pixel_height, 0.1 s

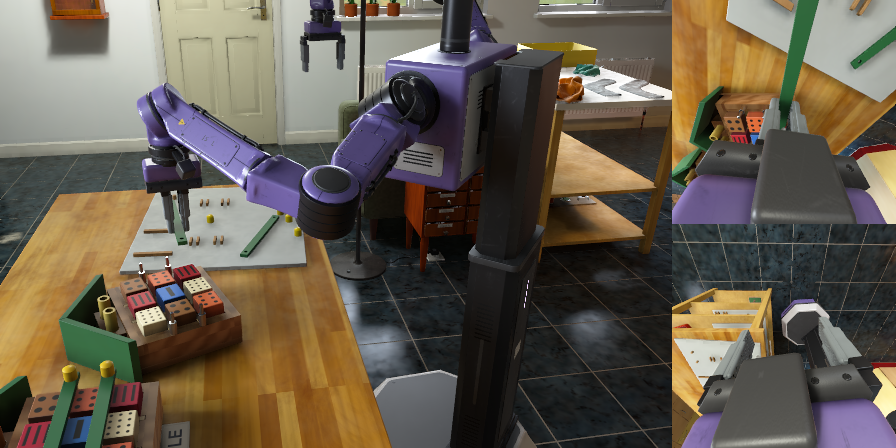R -36 318 1753, 0 100 0, 94 0 35, 94. L -288 466 1001, 0 100 -1, 94 1 34, 15. Base. Camera 596, 0 42 91, 100 0 0

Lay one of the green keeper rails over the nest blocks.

R322065278500500500500 L180240128500489500485 B500500500
